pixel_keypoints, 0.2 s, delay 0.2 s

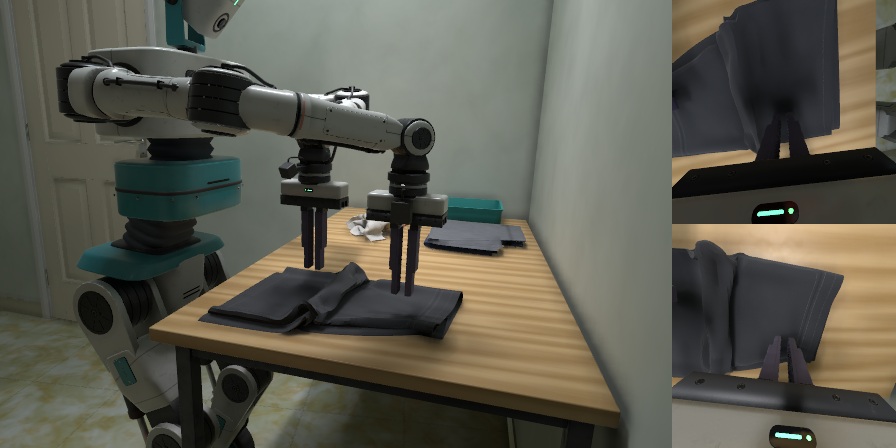R 117 111 785, -2 98 22, 92 11 -38, 13. L -45 78 914, -1 98 22, -92 -10 38, 13. Base. Camera 1120, 2 -98 -22

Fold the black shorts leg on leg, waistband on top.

R571518540558611538576615538 L473497493465580493480585493 B500500500
